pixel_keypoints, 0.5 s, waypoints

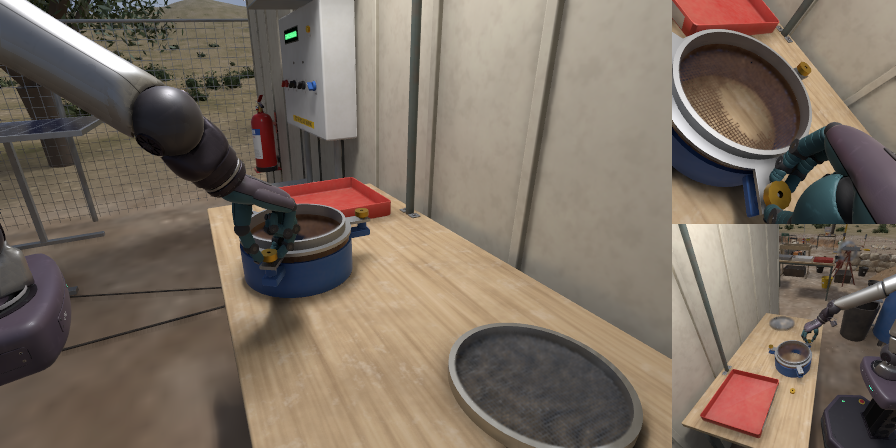R -104 42 581, 5 93 37, 76 -27 59, 18, tips 15 30 124, 24 63 125, 5 63 125, -10 43 56, -22 42 51. Base. Camera 1162, -4 -92 -39

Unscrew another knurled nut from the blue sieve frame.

R422426497433543501431534499t499512496i499495498m500490496r501500500l500500500 B500499500
